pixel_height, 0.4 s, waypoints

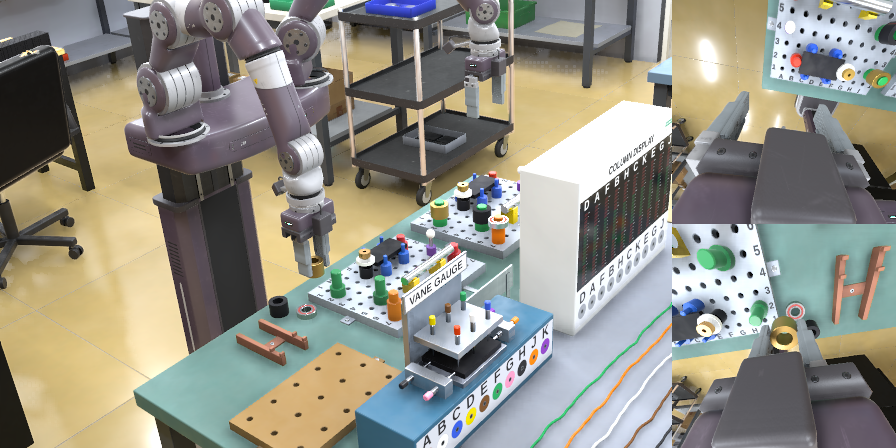R -117 786 1378, 0 100 1, -68 0 -74, 36. L 282 676 1856, 0 100 0, -67 0 -74, 94. Base. Camera 892, -4 46 89, 100 10 0

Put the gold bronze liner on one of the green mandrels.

R333258099501500499496 L485104215 B500500500
